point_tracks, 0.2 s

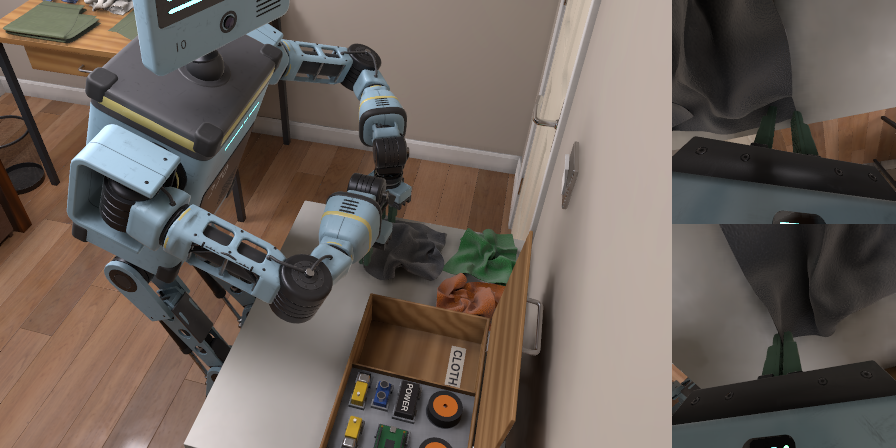R 67 82 1454, 2 72 69, 89 30 -33, 2. L 130 -16 1589, 3 73 68, -73 -45 51, 22. Base. Camera 1096, -2 -73 -69
0: (364.7, 220.7, 1.370)
1: (359.6, 256.4, 1.457)
2: (368.1, 259.3, 1.450)
10: (387.2, 180.4, 1.507)
11: (379.5, 213.3, 1.599)
12: (392.0, 220.6, 1.578)
base: (0.000, 0.000, 0.000)

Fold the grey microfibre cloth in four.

0: (365.0, 220.8, 1.371)
1: (360.2, 256.6, 1.457)
2: (367.9, 259.3, 1.451)
10: (387.2, 181.2, 1.509)
11: (379.5, 214.0, 1.602)
12: (391.8, 221.2, 1.581)
